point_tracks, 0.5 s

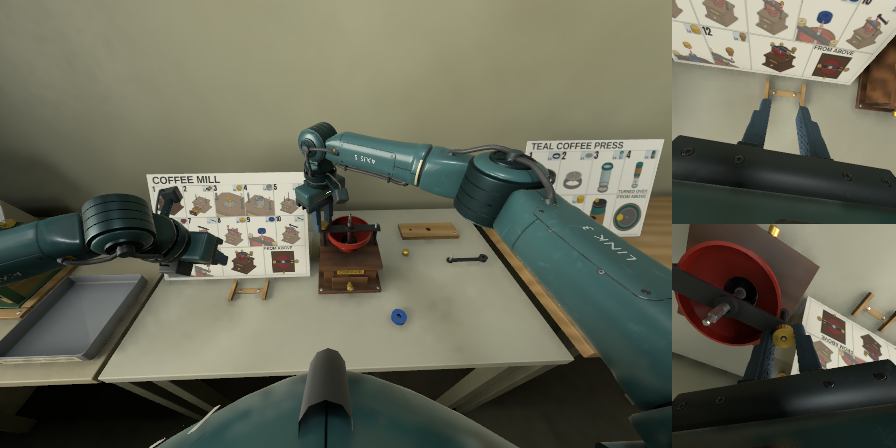R -33 -1 568, 0 75 66, -73 45 -52, 24. L -259 75 472, 3 36 93, 100 4 -5, 31. Base. Head -2 41. Camera 557, 0 -75 -66
0: (319.8, 181.4, 0.488)
1: (328.4, 218.9, 0.579)
2: (315.2, 226.8, 0.556)
10: (171.3, 242.9, 0.359)
11: (223.9, 259.0, 0.470)
12: (200.5, 257.9, 0.473)
base: (0.000, 0.000, 0.000)
head: (-0.031, 0.719)

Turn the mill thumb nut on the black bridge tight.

0: (319.9, 181.2, 0.489)
1: (328.2, 221.1, 0.573)
2: (315.6, 224.0, 0.564)
10: (171.3, 242.9, 0.360)
11: (223.9, 259.0, 0.470)
12: (200.5, 257.9, 0.473)
